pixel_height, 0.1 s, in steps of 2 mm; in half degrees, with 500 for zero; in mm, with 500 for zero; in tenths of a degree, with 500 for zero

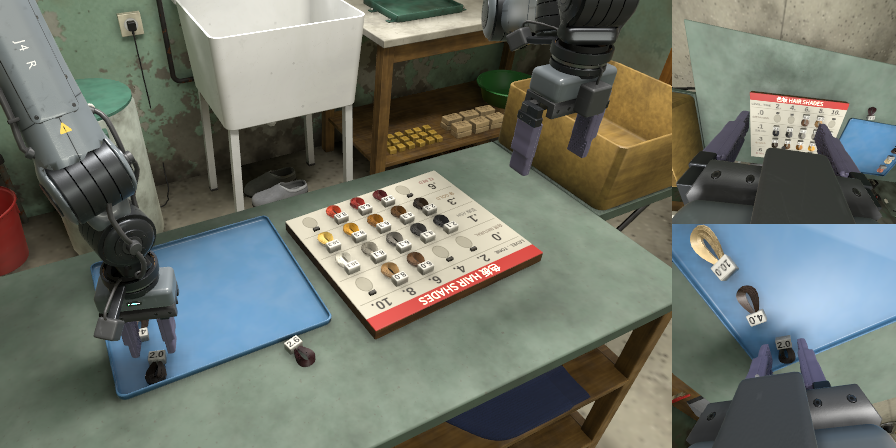R -255 616 497, 0 100 0, 99 0 17, 38. L 293 379 629, 0 100 0, -90 0 -45, 94. Base. Camera 1461, 1 62 78, 100 -1 0

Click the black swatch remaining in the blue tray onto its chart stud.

R153342422500500500500 L549153541 B500500500
